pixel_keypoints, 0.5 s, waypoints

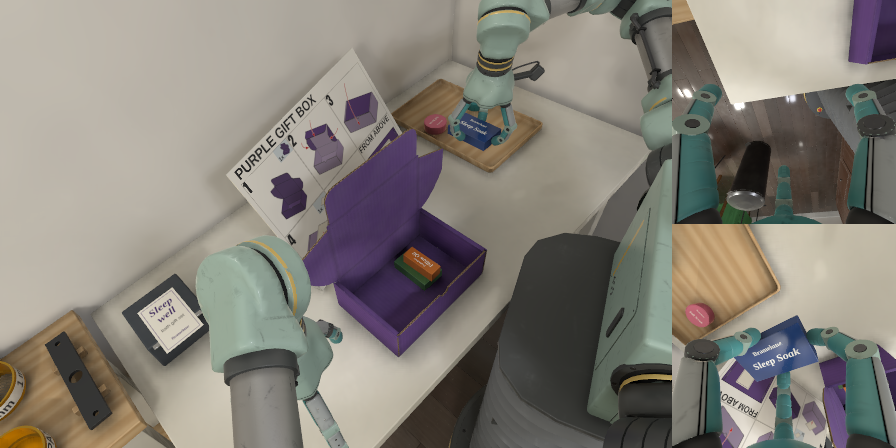R 289 -189 947, 9 58 81, -28 79 -54, 60, tips 0 -39 146, 32 19 146, -33 19 146. L -38 205 572, 13 64 76, 45 -72 53, 142, tips 0 82 147, 71 -41 147, -71 -41 147. Base. Camera 798, -13 -63 -76

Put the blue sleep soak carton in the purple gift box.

R655348365646407377642446379t500509498i490494498m510493497 L446687500 B500500500
